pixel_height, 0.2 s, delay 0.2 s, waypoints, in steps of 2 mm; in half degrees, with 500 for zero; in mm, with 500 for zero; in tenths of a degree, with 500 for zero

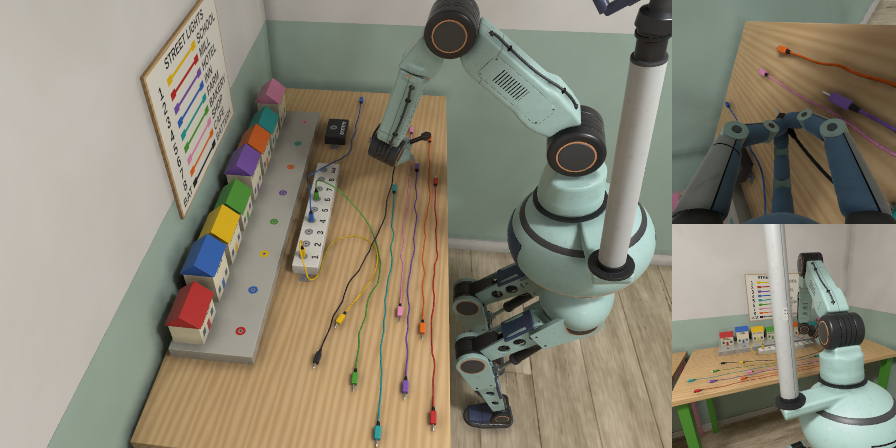R 164 973 1326, 23 58 78, -17 82 -55, 1, tips 0 -4 141, 11 2 144, -10 2 144. Base. Camera 1790, -1 69 72, 100 2 0

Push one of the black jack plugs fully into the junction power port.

R398146412500500500530t500519487i465485469m535484467 B500500500
